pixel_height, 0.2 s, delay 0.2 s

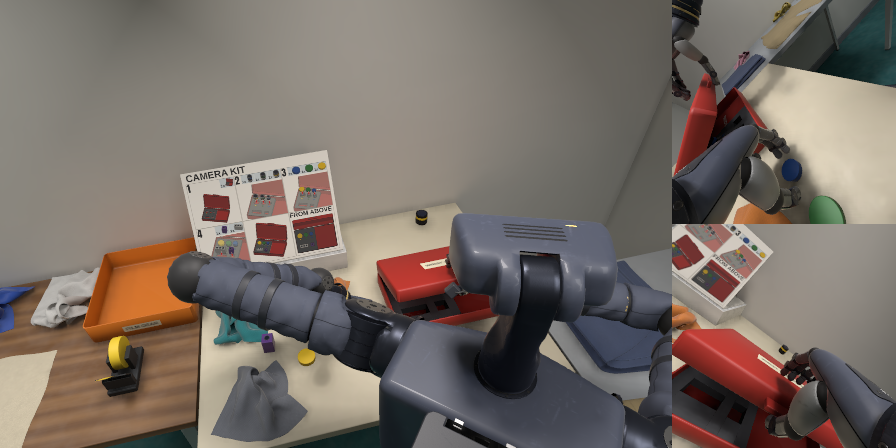R 248 823 743, -7 94 33, -19 -34 92, 60, tips 15 9 124, 21 84 125, 4 84 125, -13 85 121, -27 87 109. L 10 951 664, 0 100 0, -100 0 6, 49, tips 15 -15 124, 24 -79 126, 6 -79 125, -9 -40 65, -21 -39 59. Base. Camera 977, -4 64 76, 100 7 0

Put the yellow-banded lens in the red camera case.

R456276154500500500497t500502500i500500500m500500500r500500500l500500500 L352313078499485501505t500502500i500498500m500498500r500500500l501500500 B500500500
